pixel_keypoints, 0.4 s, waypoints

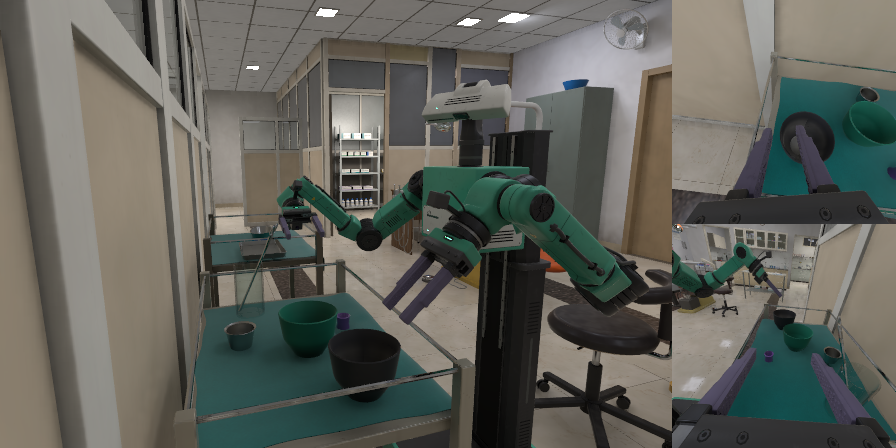R -83 26 1020, 28 45 -85, -96 6 -29, 80. L 96 127 574, -68 72 -11, -44 -28 85, 34. Camera 1164, -1 -99 -17

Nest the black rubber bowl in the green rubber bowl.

R460485500486511500450515500 L611550504551624507571650507
